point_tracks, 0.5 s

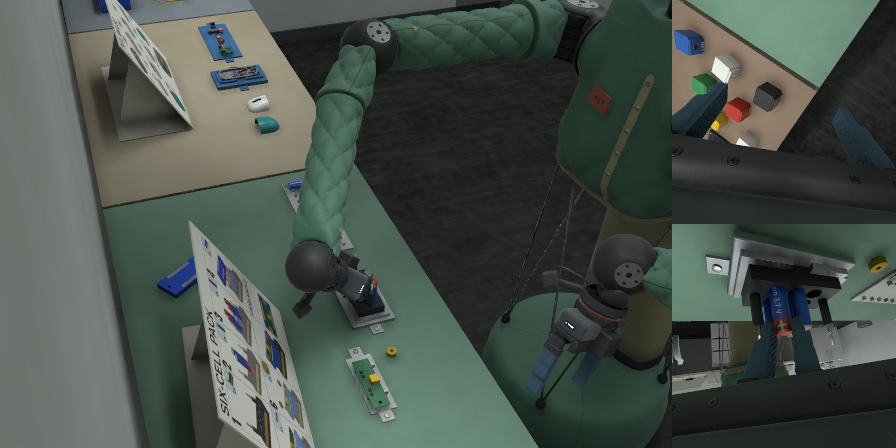R 45 113 1463, 41 20 89, -79 -40 46, 17. L 339 238 1152, -34 87 36, 77 3 64, 110. Base. Camera 1886, 2 -77 -64
0: (332.2, 273.2, 1.356)
1: (365.9, 286.0, 1.454)
2: (350.4, 277.6, 1.471)
10: (595.0, 314.7, 1.108)
11: (581.9, 375.5, 1.194)
12: (532.4, 384.1, 1.110)
base: (0.000, 0.000, 0.000)

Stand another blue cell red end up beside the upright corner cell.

0: (332.1, 273.6, 1.356)
1: (369.1, 288.1, 1.451)
2: (347.2, 276.4, 1.475)
10: (595.1, 314.7, 1.108)
11: (582.0, 375.5, 1.194)
12: (532.5, 384.1, 1.110)
